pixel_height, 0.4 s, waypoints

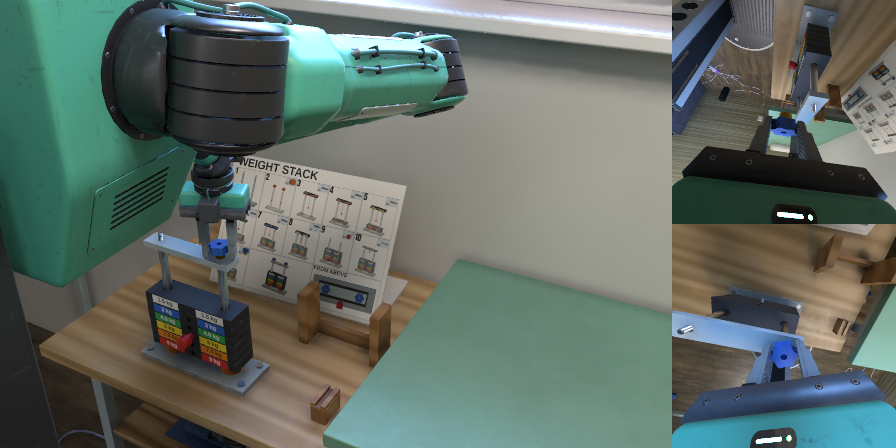R -210 641 1070, -1 100 0, 99 1 -12, 35. L -385 590 1105, 55 77 -32, 50 1 87, 35. Base. Camera 920, -1 48 87, 100 1 0

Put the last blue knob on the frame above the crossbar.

R218249279500604500490 L119215329500500500466 B500500500
